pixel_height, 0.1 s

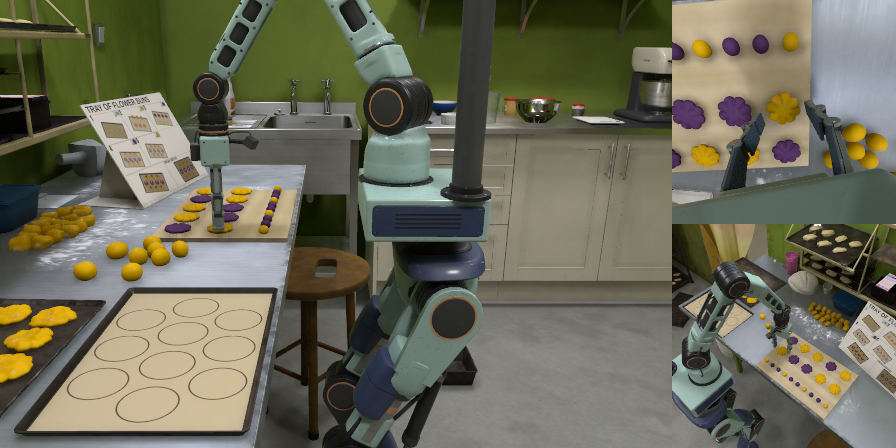R -262 372 1266, 0 100 0, 21 0 -98, 72. Base. Camera 419, 0 29 96, 100 -1 0

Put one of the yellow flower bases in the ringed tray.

R217217042500500500500 B500500500
